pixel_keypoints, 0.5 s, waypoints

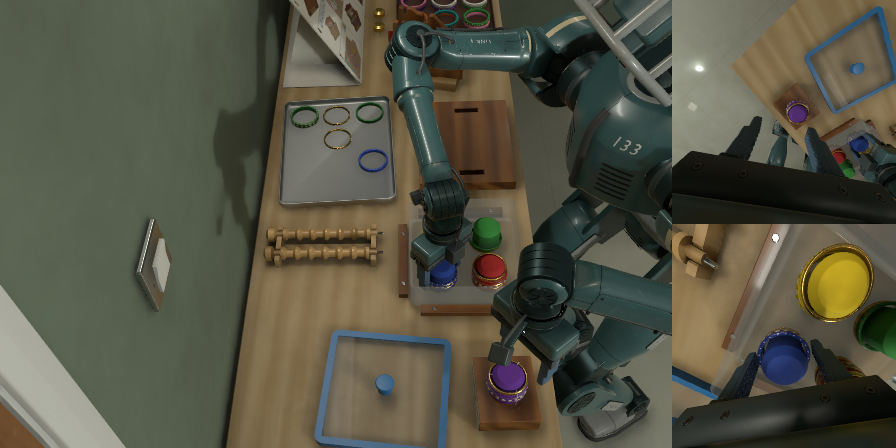R 197 90 1422, 8 62 78, 76 -54 36, 72. L 268 189 1057, 9 62 78, -59 -60 55, 60. Base. Camera 1209, -8 -62 -78

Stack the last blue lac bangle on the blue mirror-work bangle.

R594453488 L697631500 B499500500
